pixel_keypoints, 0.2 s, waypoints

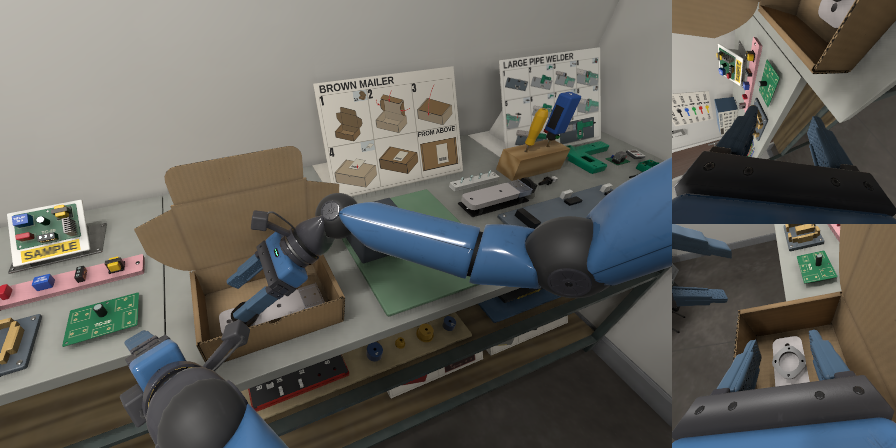R -166 127 595, -76 63 15, -37 -62 69, 64. L -260 196 479, -63 7 77, 36 91 21, 68. Base. Camera 566, 1 -75 -66

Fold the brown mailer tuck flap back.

R457525473412620481400562474 L342717497329700493314657510 B500500500
